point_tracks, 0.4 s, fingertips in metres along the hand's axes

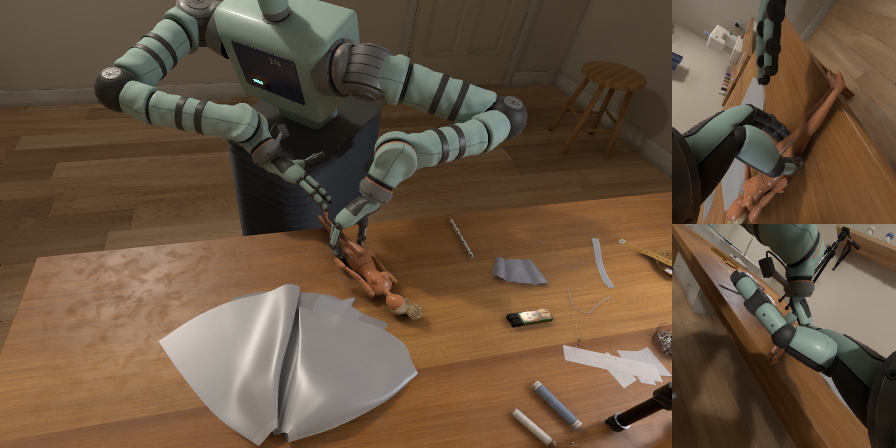R -64 -48 918, 30 78 55, 64 27 -72, 81, tips 101 26 37, 22 121 81, 3 128 86. L 28 46 859, 4 83 56, 85 -32 41, 31, tips 13 -18 104, 18 -59 105, 4 -63 105. Camera 640, 6 -72 -69
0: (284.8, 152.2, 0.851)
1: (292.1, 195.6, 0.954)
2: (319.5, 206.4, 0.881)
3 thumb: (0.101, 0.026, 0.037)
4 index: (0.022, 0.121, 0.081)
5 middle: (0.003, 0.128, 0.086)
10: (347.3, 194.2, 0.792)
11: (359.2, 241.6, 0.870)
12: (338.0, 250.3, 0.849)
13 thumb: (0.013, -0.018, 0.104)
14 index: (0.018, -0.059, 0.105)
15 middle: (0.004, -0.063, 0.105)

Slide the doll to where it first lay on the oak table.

4 index: (0.022, 0.120, 0.081)
5 middle: (0.003, 0.129, 0.086)
10: (349.0, 194.8, 0.791)
11: (357.7, 243.4, 0.865)
12: (342.5, 249.5, 0.851)
13 thumb: (0.014, -0.030, 0.102)
14 index: (0.018, -0.053, 0.104)
15 middle: (0.004, -0.057, 0.104)
